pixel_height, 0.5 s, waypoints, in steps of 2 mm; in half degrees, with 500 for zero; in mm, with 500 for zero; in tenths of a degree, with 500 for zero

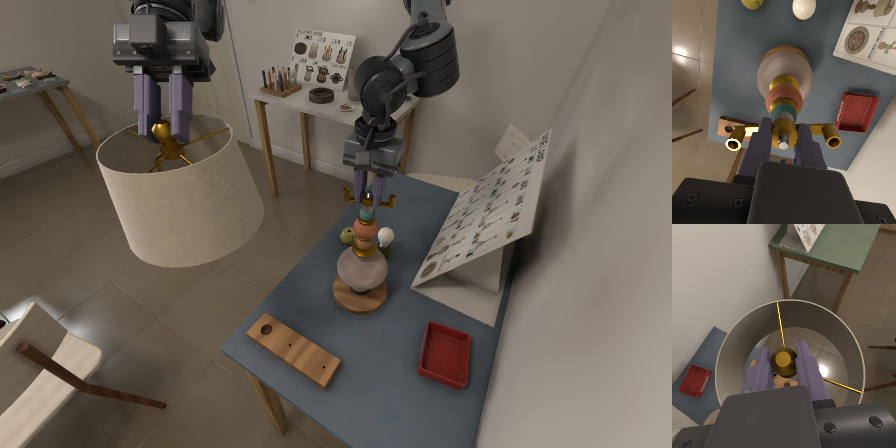R -209 168 348, 4 69 -72, -100 -1 -6, 26. L 66 364 470, 0 100 0, 89 0 -45, 26. Base. Camera 1428, 0 68 73, 100 0 0

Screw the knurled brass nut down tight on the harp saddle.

R164129631500500500489 L368196531500490500511 B500500500
